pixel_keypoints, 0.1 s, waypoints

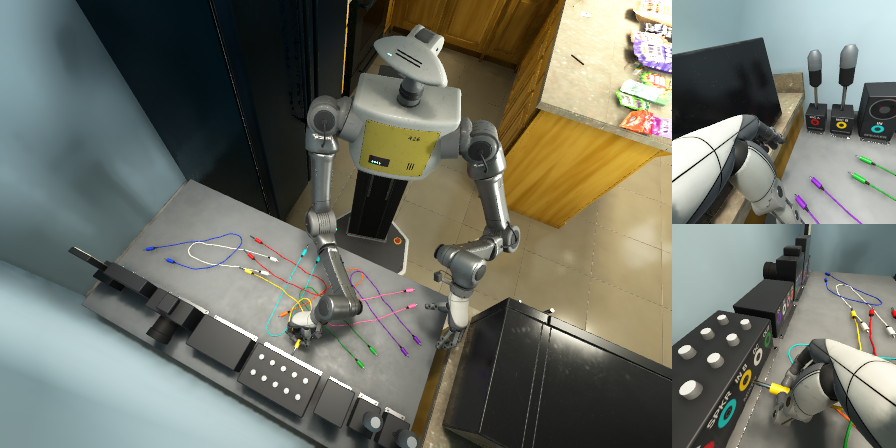R -125 410 1119, -6 87 48, -88 -28 38, 0, tips 18 42 121, 19 64 123, 7 49 68, -11 46 60. L 307 319 1019, -40 51 76, -24 -86 45, 104, tips 9 10 133, 25 -112 135, 6 -113 135, -11 -113 131. Base. Camera 1229, 4 -47 -88

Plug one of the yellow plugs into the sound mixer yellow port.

R463637499465677499461674499t496514493i503479490m500501497r500501498 L622633500t500500500i500500500m500500500r500500500 B500500500
